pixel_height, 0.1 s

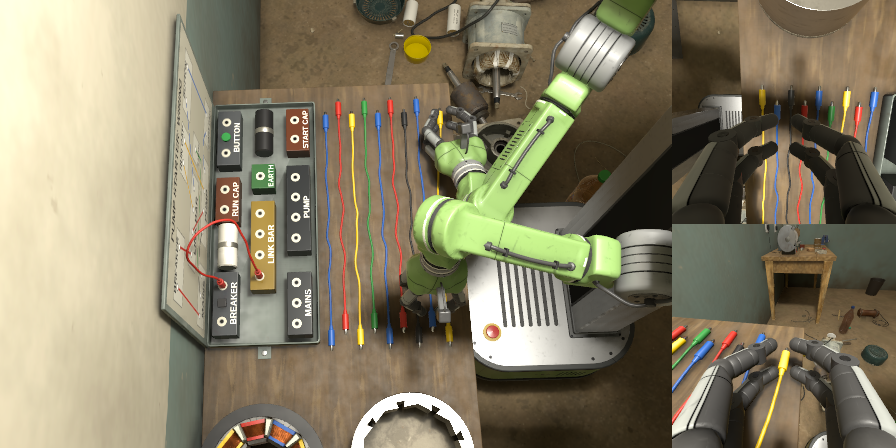R 185 1246 650, -19 40 90, 98 0 21, 13, tips 18 -14 147, 18 14 147, -18 14 146, -18 -15 147. L 136 1176 277, 0 98 -17, -100 0 -2, 13, tips 18 15 147, 18 -14 147, -18 -15 147, -18 15 146. Base. Camera 1274, -2 94 33, 100 2 0

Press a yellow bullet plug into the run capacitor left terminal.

R442122025515501502501t500500500i500501500m500500500r500500500 L429299098500500500499t500500500i500500499m500500500r500500500 B500500500
